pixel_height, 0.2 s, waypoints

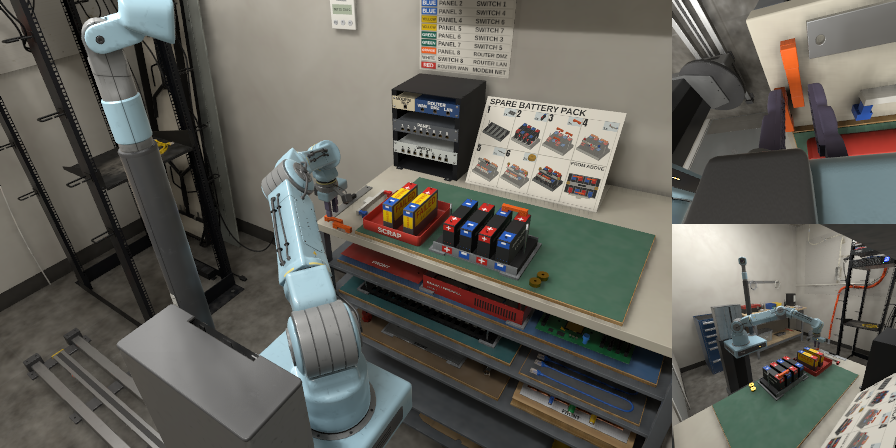R -90 791 1297, 1 100 0, 60 -1 80, 21. Base. Camera 836, -5 54 84, 100 9 0

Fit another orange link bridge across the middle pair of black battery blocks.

R331218017500501500500 B500501500
